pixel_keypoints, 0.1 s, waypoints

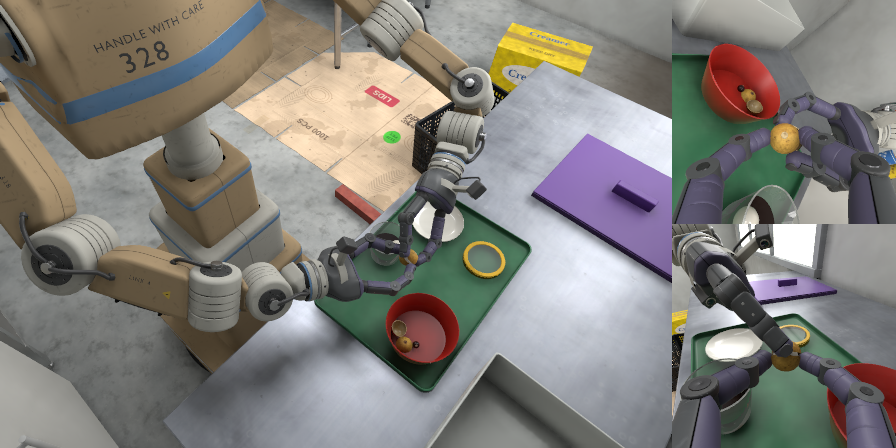R 109 58 737, 90 -16 41, 37 78 -50, 21, tips 0 -18 146, 0 19 146. L 127 49 739, -39 90 -21, -64 -43 -64, 21, tips 0 20 146, 0 -18 146. Base. Camera 734, 1 -57 -82

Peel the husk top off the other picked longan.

R500573500561541495568560505t500508497i500490497 L604439492574529500582539486t500492498i500509497 B500500500
